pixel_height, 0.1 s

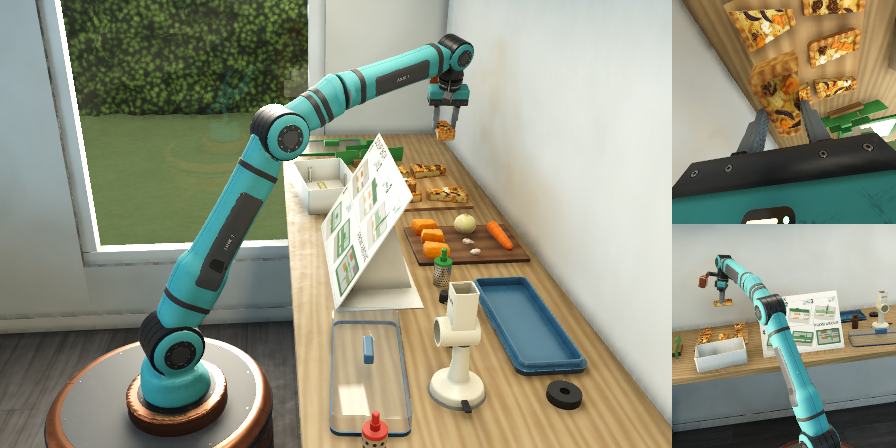R 324 541 1828, -1 97 24, -100 0 -3, 43. Base. Camera 761, 0 43 90, 100 -1 0

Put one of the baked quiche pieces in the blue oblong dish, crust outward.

R443123221500500500498 B521472501
